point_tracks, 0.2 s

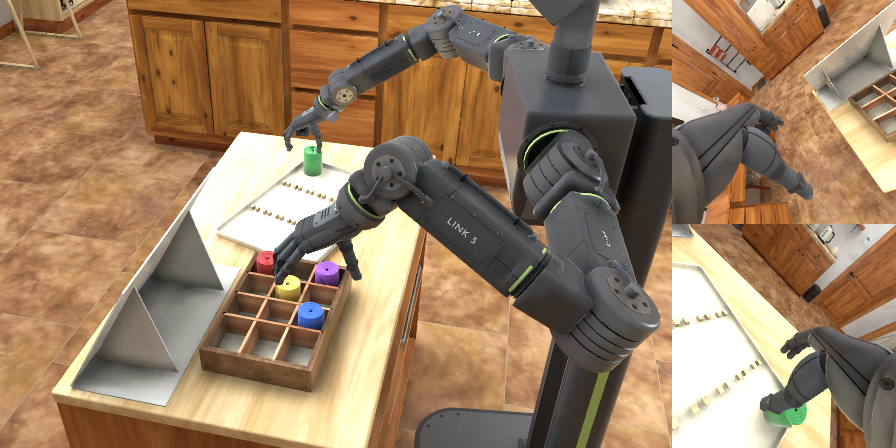R -83 -198 1905, -1 82 57, -98 -12 16, 64, tips 12 1 104, 20 78 105, 6 78 105, -8 34 55, -18 33 50. L -23 64 985, -1 82 57, 100 6 -6, 81, tips 13 10 103, 18 -89 104, 3 -90 105, -11 -90 102, -24 -88 86. Base. Camera 1809, 1 -82 -57
0: (302.5, 104.9, 1.837)
1: (319.0, 148.7, 1.898)
2: (287.5, 145.3, 1.912)
3: (0.012, 0.001, 0.104)
4: (0.020, 0.078, 0.105)
5: (0.006, 0.078, 0.105)
6: (-0.008, 0.034, 0.055)
7: (-0.018, 0.033, 0.050)
10: (318.1, 195.3, 0.917)
11: (355.5, 272.9, 0.982)
12: (281.3, 268.2, 0.988)
13: (0.013, 0.010, 0.103)
14: (0.018, -0.089, 0.104)
15: (0.003, -0.090, 0.105)
16: (-0.011, -0.090, 0.102)
17: (-0.024, -0.088, 0.086)
base: (0.000, 0.000, 0.000)

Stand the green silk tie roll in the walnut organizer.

0: (309.4, 95.7, 1.886)
1: (324.8, 138.9, 1.947)
2: (294.5, 134.8, 1.963)
3: (0.013, 0.001, 0.104)
6: (-0.008, 0.034, 0.056)
10: (318.0, 195.4, 0.917)
11: (355.5, 273.0, 0.982)
12: (281.2, 268.3, 0.988)
